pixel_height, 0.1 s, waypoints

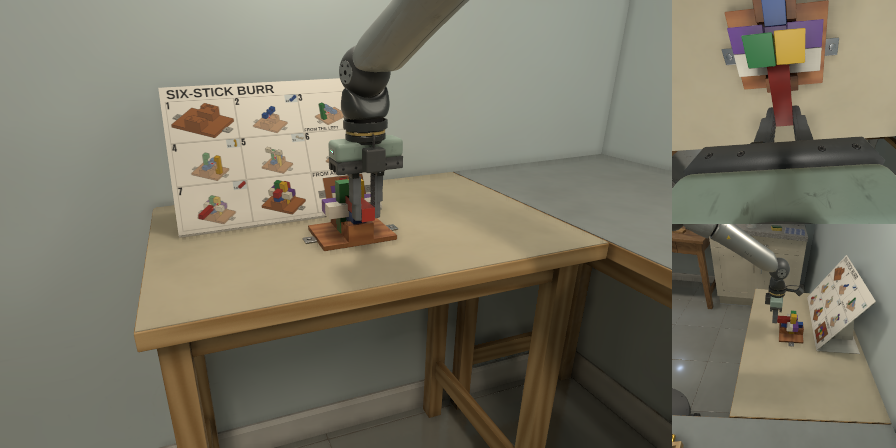R 43 262 722, 0 100 0, 95 0 31, 23. Camera 335, -1 37 93, 100 3 0

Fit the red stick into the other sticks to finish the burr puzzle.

R364209074500500500490
